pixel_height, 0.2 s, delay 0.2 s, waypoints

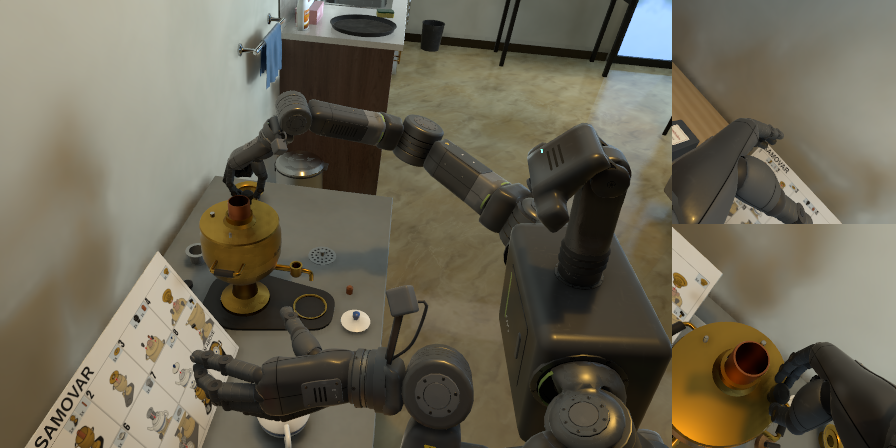R -165 635 954, 1 100 0, -100 1 2, 25, tips 15 27 124, 24 67 125, 7 67 125, -10 40 65, -21 39 59. L -77 456 384, -64 24 73, 76 1 66, 96, tips 15 12 123, 21 -106 124, 4 -106 125, -13 -107 122, -28 -104 102. Base. Camera 921, 4 60 80, 100 -6 0

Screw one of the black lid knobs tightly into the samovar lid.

R246192286499474501481t502517495i499493498m499493497r500500497l500500497 L246337465500500500500 B500499500
